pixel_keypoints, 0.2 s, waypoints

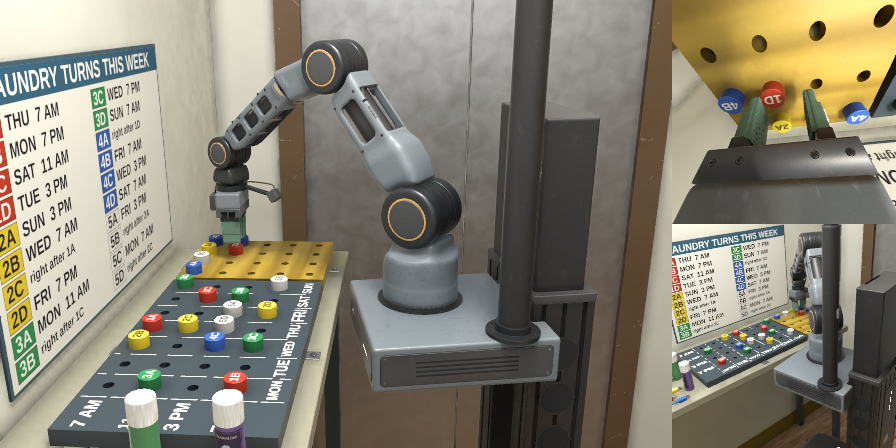R -227 22 1523, 2 96 29, -9 29 -95, 45. Base. Camera 540, -2 -96 -29

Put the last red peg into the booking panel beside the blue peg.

R395436509402506509395519510 B500500500
